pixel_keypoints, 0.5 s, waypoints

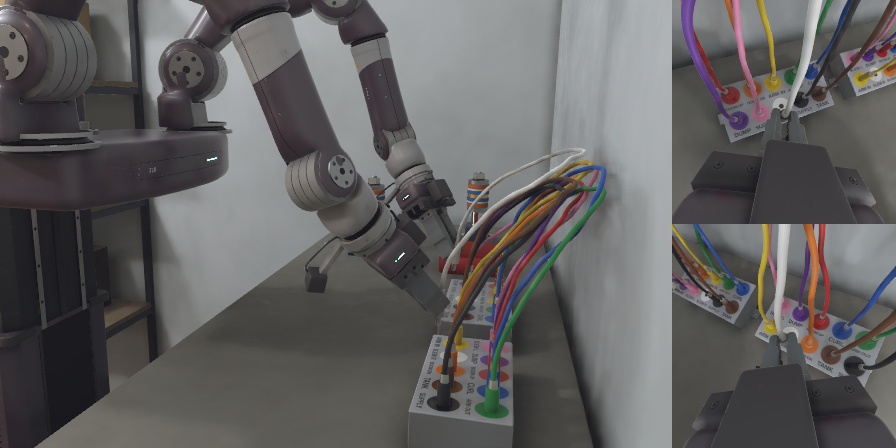R 123 97 770, 62 66 41, 35 24 -91, 13. L 197 43 1038, 40 87 -28, -70 10 -71, 12. Base. Camera 1257, 0 -98 -20

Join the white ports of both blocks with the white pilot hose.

R549562523605639509613647524 L587480494619568495626564487 B500500500
